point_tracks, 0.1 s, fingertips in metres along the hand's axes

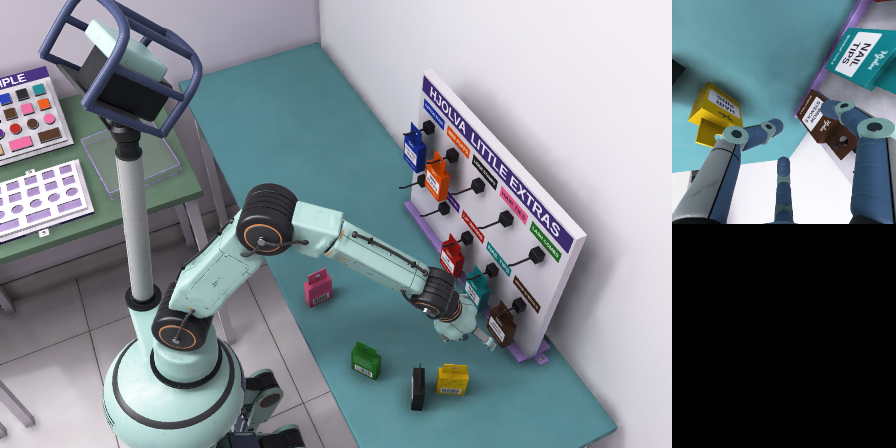R 295 245 1450, 43 46 78, 84 -51 -16, 63, tips 0 -10 147, 47 27 147, -47 27 147. Base. Camera 2231, -2 -64 -76
0: (451.8, 313.7, 1.357)
1: (451.0, 341.7, 1.457)
2: (483.7, 323.6, 1.444)
3 thumb: (0.000, -0.010, 0.147)
4 index: (0.047, 0.027, 0.147)
5 middle: (-0.047, 0.027, 0.147)
base: (0.000, 0.000, 0.000)

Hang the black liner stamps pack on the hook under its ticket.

0: (430.2, 319.5, 1.333)
1: (429.5, 348.9, 1.431)
2: (464.3, 334.5, 1.415)
4 index: (0.048, 0.026, 0.147)
5 middle: (-0.048, 0.027, 0.147)
